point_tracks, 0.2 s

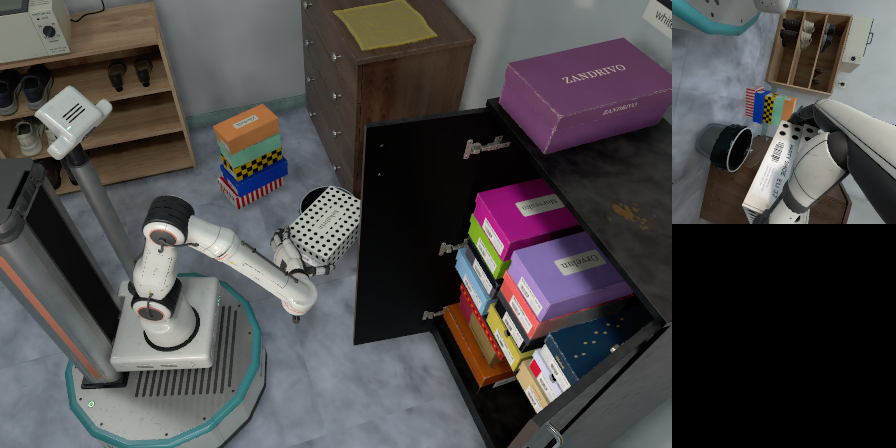R -92 97 1712, 48 -25 84, -83 -43 35, 136, tips 22 -26 169, 30 159 170, 6 159 172, -17 165 162, -40 150 144. Base. Camera 1870, 0 -64 -77
0: (285.8, 264.4, 1.611)
1: (326.5, 263.8, 1.684)
2: (287.3, 242.3, 1.739)
3: (0.022, -0.026, 0.169)
4: (0.030, 0.159, 0.170)
5: (0.006, 0.159, 0.172)
6: (-0.017, 0.165, 0.162)
7: (-0.040, 0.150, 0.144)
base: (0.000, 0.000, 0.000)

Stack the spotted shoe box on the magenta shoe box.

0: (277.2, 271.8, 1.568)
1: (317.9, 267.8, 1.648)
2: (275.5, 248.8, 1.695)
3: (0.017, 0.008, 0.176)
4: (0.030, 0.139, 0.176)
5: (0.006, 0.148, 0.174)
6: (-0.017, 0.159, 0.165)
7: (-0.040, 0.152, 0.143)
